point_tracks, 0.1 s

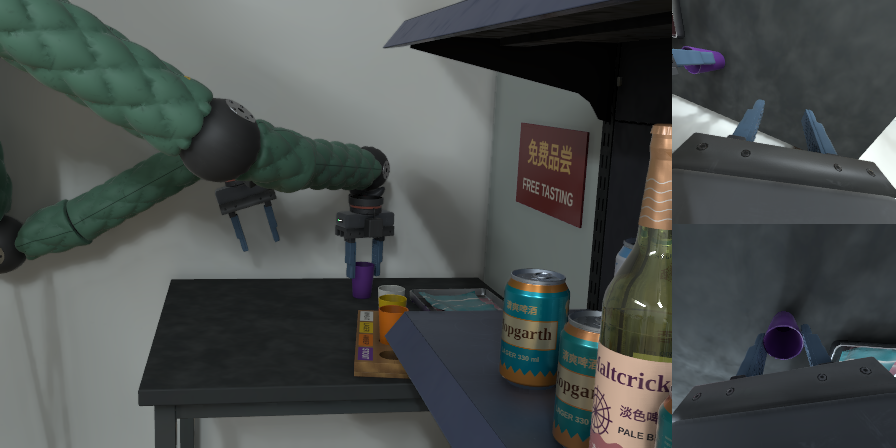R 55 95 1588, -3 98 18, 89 -6 46, 47. L -151 32 1559, 27 94 21, -95 30 -10, 53. Base. Camera 1228, 3 -98 -18
0: (364.6, 211.3, 1.567)
1: (347.9, 271.1, 1.573)
2: (376.6, 268.3, 1.603)
10: (240.9, 181.7, 1.534)
11: (241.1, 244.6, 1.555)
12: (276.5, 233.5, 1.562)
base: (0.000, 0.000, 0.000)

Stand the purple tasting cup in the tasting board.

0: (364.3, 207.9, 1.566)
1: (348.7, 267.6, 1.573)
2: (375.3, 265.1, 1.601)
10: (240.9, 181.7, 1.534)
11: (241.1, 244.6, 1.555)
12: (276.5, 233.5, 1.563)
